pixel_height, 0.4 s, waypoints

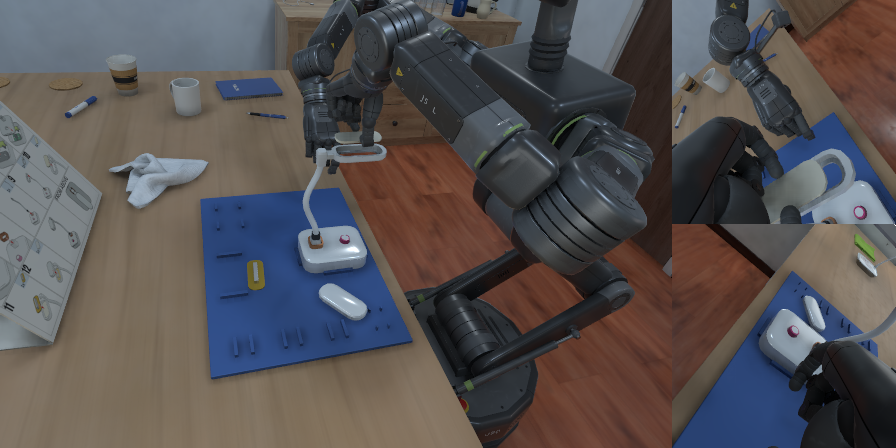R 21 515 863, 0 100 0, 27 0 -96, 34, tips 15 13 110, 15 81 111, 6 43 74, -10 40 66, -21 39 60. L 66 346 677, 0 100 -1, 29 -1 -96, 16, tips 17 -25 107, 17 -66 108, 6 -45 63, -10 -43 56, -22 -41 51. Base. Camera 626, 5 62 78, 100 -8 0

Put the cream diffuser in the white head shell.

R325165111t500500501i500499499m500500500r500500500l500500500 L359145260501504501485t500492496i501510496m500501501r500501500l500500500 B500500500
